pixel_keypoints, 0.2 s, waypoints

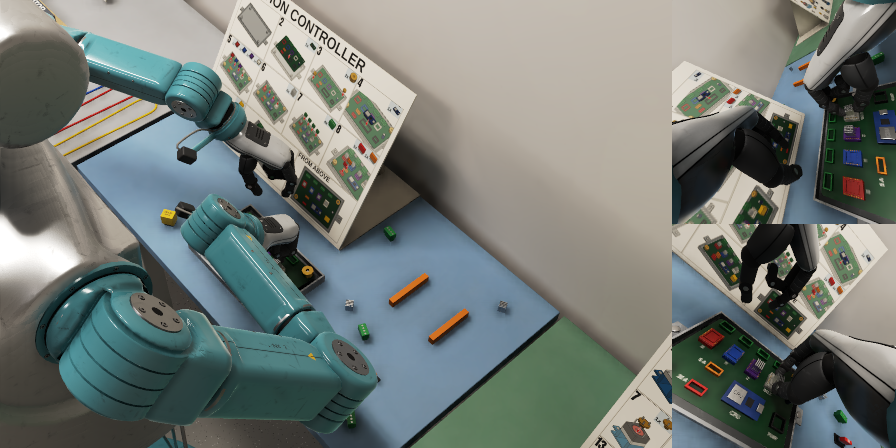R -98 61 1330, -2 60 80, 79 -48 38, 1, tips 12 36 124, 18 59 126, 6 45 62. L -107 -56 1374, 2 63 78, -99 -7 8, 18, tips 15 -24 124, 15 -70 125, 6 -43 74. Base. Camera 1917, 1 -63 -78

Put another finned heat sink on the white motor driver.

R436488500432562499446550500t501498500i498502500m500500500 L429372500425447500445449500t500500500i501500500m500499500 B500500500
